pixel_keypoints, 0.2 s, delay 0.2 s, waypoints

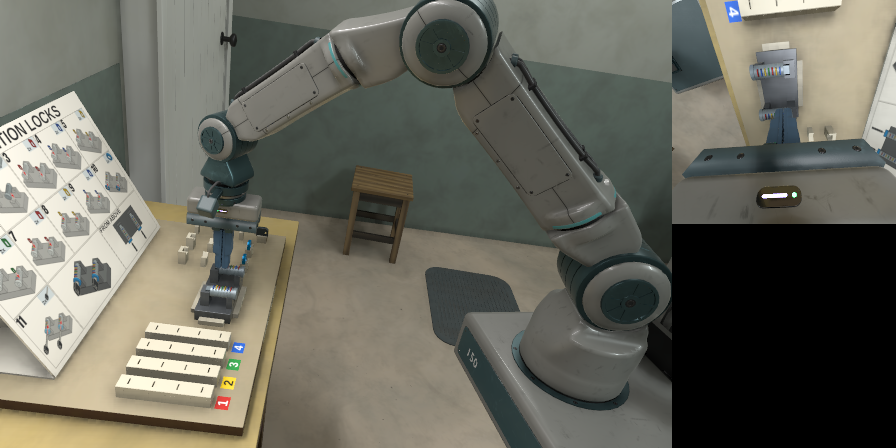R -193 60 856, -15 87 48, -99 -14 -5, 0. Base. Camera 1390, 14 -87 -47

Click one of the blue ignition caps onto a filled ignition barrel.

R389458501395553501378550500
